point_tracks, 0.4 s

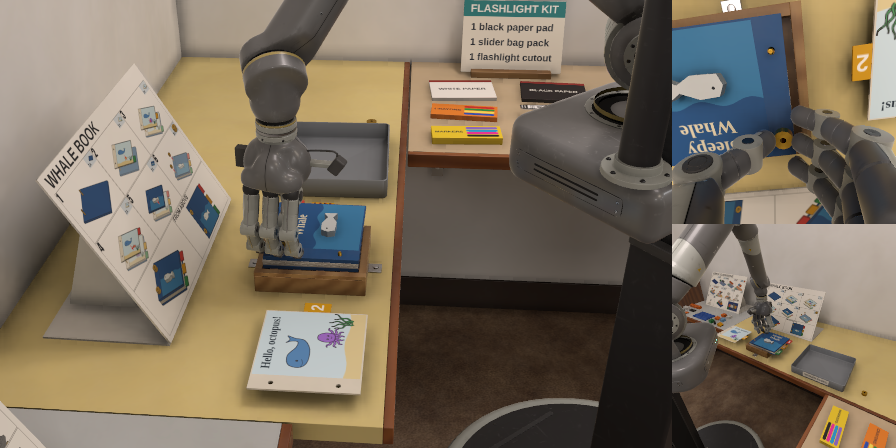R -84 22 1357, 1 85 52, -27 51 -82, 16, tips 0 -21 176, 30 15 177, 0 18 178, -30 16 177. Base. Camera 804, -1 -85 -52
0: (277.3, 168.7, 1.294)
1: (284.3, 231.1, 1.371)
2: (277.0, 243.1, 1.342)
3: (0.000, -0.021, 0.176)
4: (0.030, 0.015, 0.177)
5: (0.000, 0.018, 0.178)
6: (-0.030, 0.016, 0.177)
base: (0.000, 0.000, 0.000)

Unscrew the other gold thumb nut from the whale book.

0: (277.0, 169.1, 1.295)
1: (280.1, 234.2, 1.366)
2: (281.1, 241.3, 1.348)
3: (0.000, -0.017, 0.175)
5: (0.000, 0.014, 0.176)
